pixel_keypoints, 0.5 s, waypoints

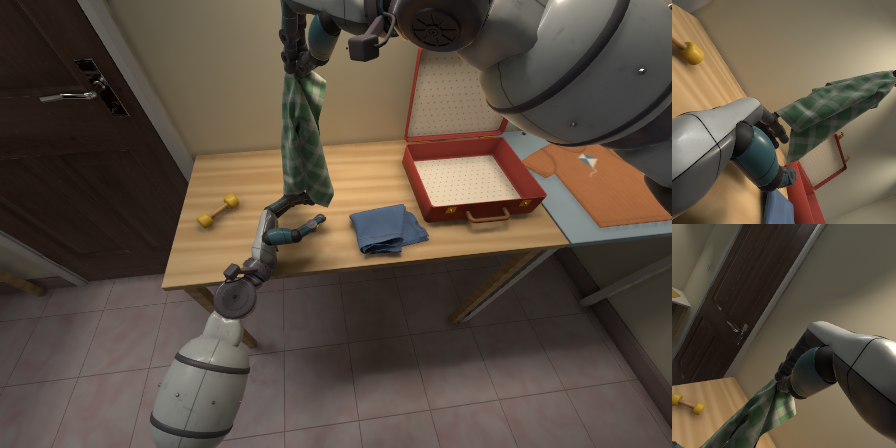R -64 -256 438, -39 21 90, -61 -78 -8, 0, tips 18 49 153, 29 60 154, 4 57 153. L -55 -34 640, 90 -42 11, 41 73 -55, 46, tips 21 -25 153, 30 -91 155, 6 -92 155. Base. Head -6 54. Camera 599, 0 -59 -81

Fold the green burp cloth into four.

R486151500463267500455251500t508536483i499477489m502492495 L439499502493483500480451505t500500500i500499500 B500500500
